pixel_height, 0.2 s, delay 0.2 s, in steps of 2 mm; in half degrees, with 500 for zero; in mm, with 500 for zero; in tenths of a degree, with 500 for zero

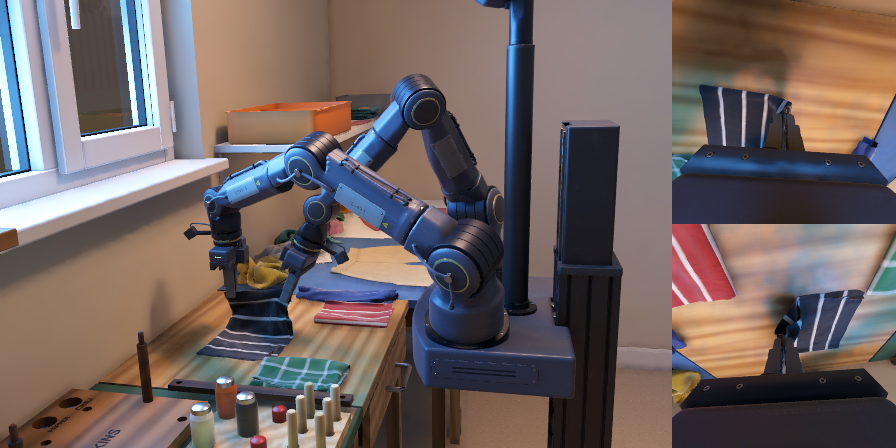R -133 501 1439, -41 91 6, -28 -7 -96, 4. L -263 499 1477, 0 100 8, 25 -8 97, 5. Base. Camera 1353, -1 23 97, 100 4 0

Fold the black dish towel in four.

R279299427498500491501 L222295429509498494495 B500500500
